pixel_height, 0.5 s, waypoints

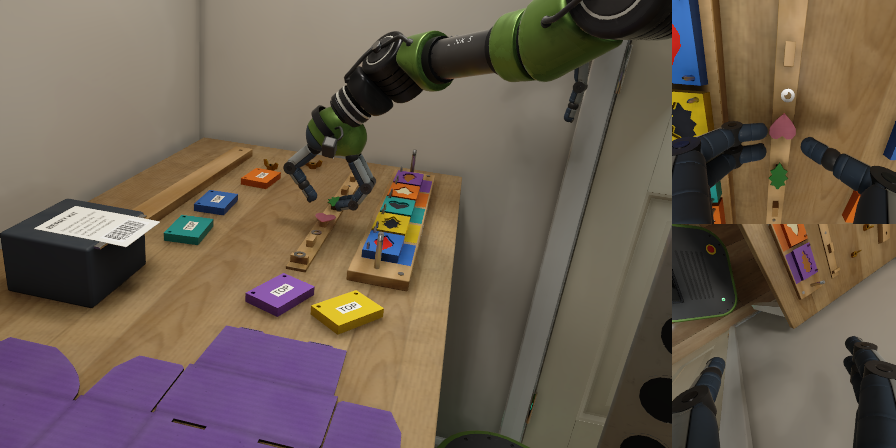R 381 166 1090, -33 91 24, -74 -41 54, 126, tips 0 -75 146, 12 74 147, -12 74 147. L 15 336 865, -5 100 1, -97 -6 23, 32, tips 0 25 129, 12 -24 131, -12 -24 131. Base. Camera 373, 4 39 92, 100 -9 0

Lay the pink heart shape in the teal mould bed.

R537089207i500500500m500500500 L323216015500499500501t500500500i500501500m500500500 B500500500
